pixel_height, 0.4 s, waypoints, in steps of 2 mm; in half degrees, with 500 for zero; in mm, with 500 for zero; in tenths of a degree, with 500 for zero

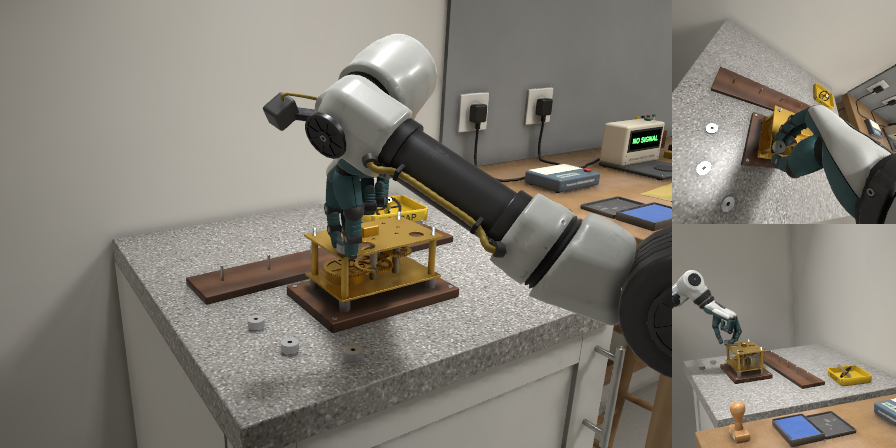R 15 252 671, 1 100 -1, -21 1 98, 22, tips 15 28 125, 24 65 125, 6 65 125, -10 42 56, -22 42 51. Base. Camera 1227, 0 32 95, 100 0 0

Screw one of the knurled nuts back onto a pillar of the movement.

R347240488500397501501t500500500i499500500m500500500r500499506l501496507 B500500500
